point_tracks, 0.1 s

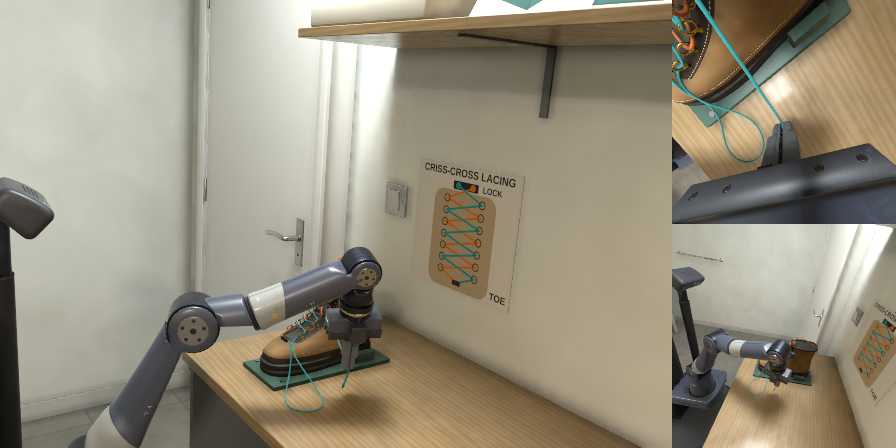R 25 291 1347, -11 91 40, 97 0 25, 2. Base. Camera 642, 6 -98 -21
0: (353.8, 312.4, 1.299)
1: (342.0, 361.4, 1.345)
2: (352.0, 360.9, 1.350)
base: (0.000, 0.000, 0.000)

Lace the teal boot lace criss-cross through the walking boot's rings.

0: (359.3, 318.2, 1.306)
1: (347.7, 369.2, 1.343)
2: (356.5, 368.1, 1.350)
